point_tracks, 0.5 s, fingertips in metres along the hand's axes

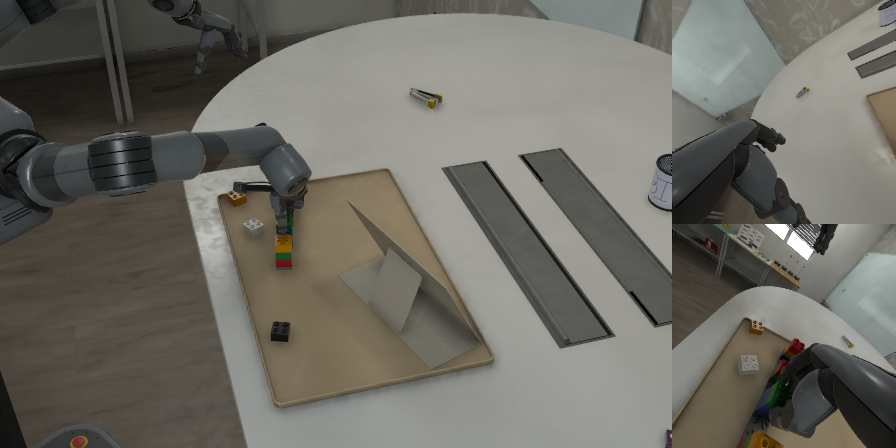R -106 -7 1787, -1 79 62, 2 -62 79, 31, tips 17 25 123, 26 72 125, 6 73 124, -14 43 56. L -254 -355 1934, 0 79 62, -68 45 -58, 96, tips 17 13 122, 29 -106 123, 6 -107 125, -18 -107 121. Camera 2225, 0 -79 -62
0: (281.3, 170.6, 1.713)
1: (281.8, 227.4, 1.767)
2: (283.4, 211.8, 1.807)
3 thumb: (0.017, 0.025, 0.123)
4 index: (0.026, 0.072, 0.125)
5 middle: (0.006, 0.073, 0.124)
6 ring: (-0.014, 0.043, 0.056)
10: (213.9, 9.5, 1.860)
11: (198.3, 70.2, 1.901)
12: (238.4, 51.7, 1.968)
13 thumb: (0.017, 0.013, 0.122)
14 index: (0.029, -0.106, 0.123)
15 middle: (0.006, -0.107, 0.125)
16 ring: (-0.018, -0.107, 0.121)

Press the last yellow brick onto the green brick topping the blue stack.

0: (270.6, 144.5, 1.716)
1: (273.3, 203.4, 1.767)
2: (271.6, 185.9, 1.814)
3 thumb: (0.017, 0.018, 0.123)
4 index: (0.026, 0.075, 0.125)
5 middle: (0.006, 0.076, 0.124)
6 ring: (-0.013, 0.041, 0.066)
10: (213.8, 9.5, 1.860)
11: (198.2, 70.3, 1.901)
12: (238.4, 51.8, 1.968)
